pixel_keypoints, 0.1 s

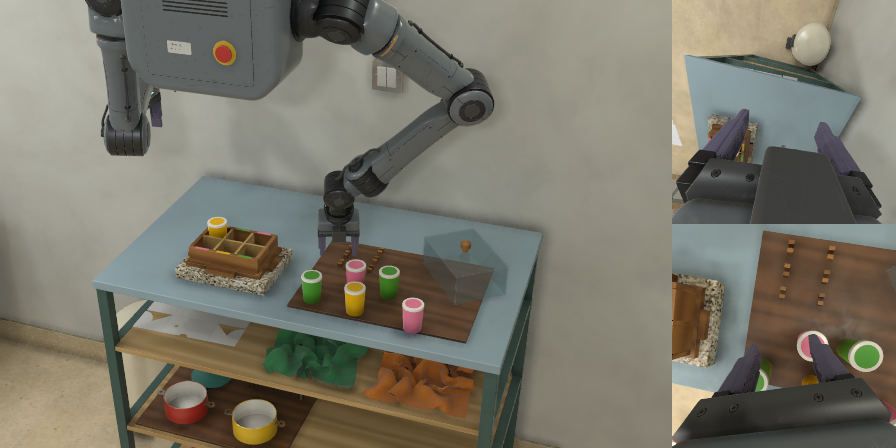R 6 60 2243, -1 65 76, 100 -1 2, 66. L -501 -251 2470, 1 87 50, 29 -48 83, 94. Base. Camera 1288, 0 -87 -50

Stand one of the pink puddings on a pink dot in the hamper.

R514493495496541497532543494 L307296500 B500500500
